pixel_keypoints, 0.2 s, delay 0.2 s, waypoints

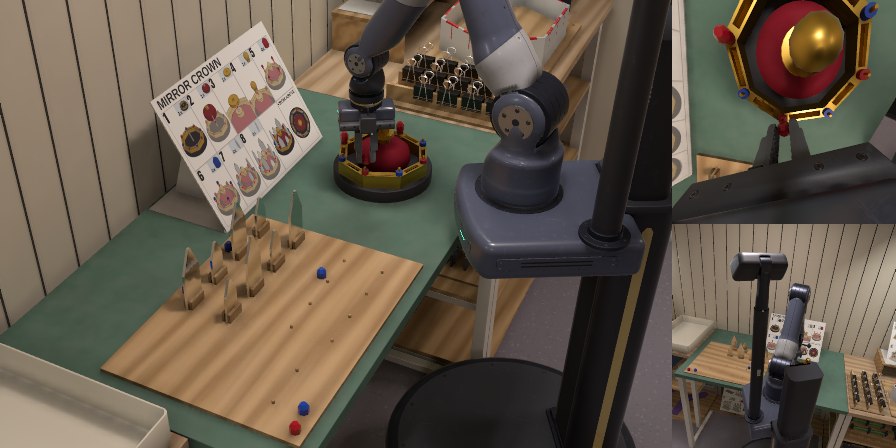R 62 -141 1927, 1 81 58, 100 -5 5, 17. Base. Camera 1119, -1 -81 -59

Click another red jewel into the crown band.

R528329505523406505532405505 B501500500
